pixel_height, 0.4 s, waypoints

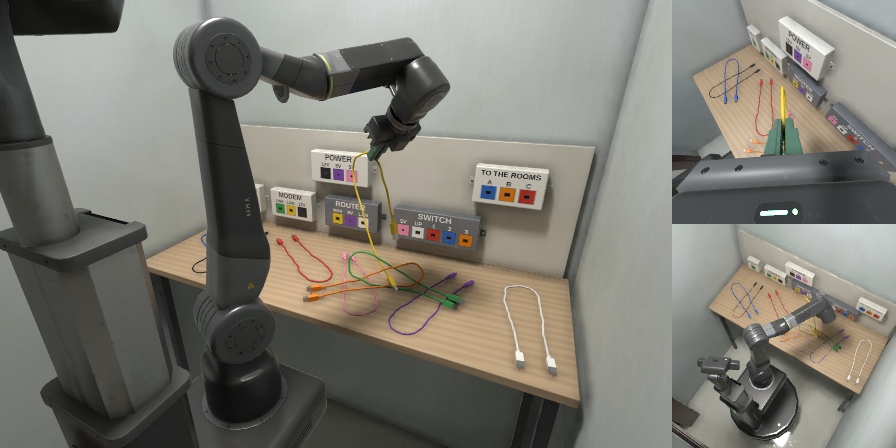R 86 201 886, -35 71 62, 87 0 49, 4. Base. Camera 555, -1 39 92, 100 2 0

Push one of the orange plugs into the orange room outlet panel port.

R380131409500503500496 B500500500
